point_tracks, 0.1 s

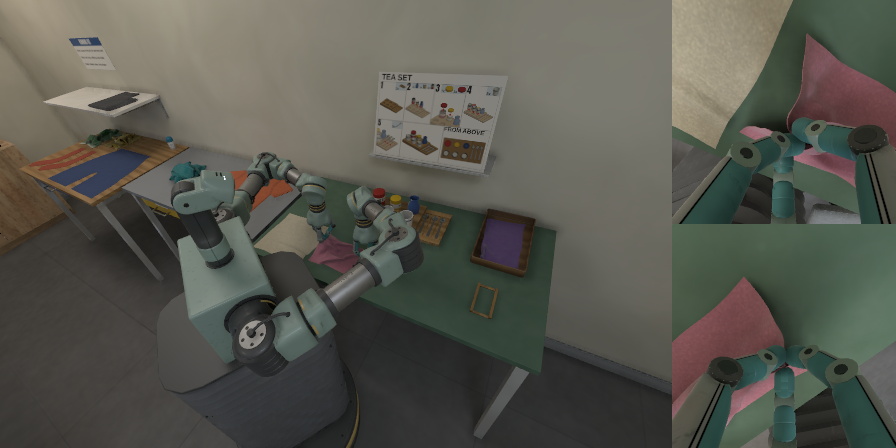R 121 111 1087, 18 77 61, -24 64 -73, 4, tips 0 -6 147, 6 6 148, -13 8 144. L -54 53 1185, 8 73 67, 89 -36 29, 11, tips 0 16 144, -9 6 140, -11 -7 143. Base. Camera 892, -13 -74 -66
0: (364.8, 228.5, 1.013)
1: (369.1, 251.3, 1.095)
2: (368.1, 256.1, 1.078)
3: (0.000, -0.006, 0.147)
4: (0.006, 0.006, 0.148)
5: (-0.013, 0.008, 0.144)
10: (317.6, 213.3, 1.104)
11: (324.8, 234.9, 1.190)
12: (317.7, 237.8, 1.181)
13: (0.000, 0.016, 0.144)
14: (-0.009, 0.006, 0.140)
15: (-0.011, -0.007, 0.143)
base: (0.000, 0.000, 0.000)

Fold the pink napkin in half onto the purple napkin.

0: (364.5, 222.7, 0.994)
1: (368.8, 246.7, 1.075)
2: (367.8, 250.6, 1.061)
3: (0.000, 0.001, 0.144)
4: (-0.003, -0.002, 0.142)
5: (-0.012, 0.007, 0.144)
10: (316.4, 207.7, 1.087)
11: (323.4, 230.1, 1.172)
12: (316.9, 232.7, 1.164)
13: (0.000, 0.015, 0.143)
14: (-0.009, 0.005, 0.141)
15: (-0.009, -0.005, 0.142)
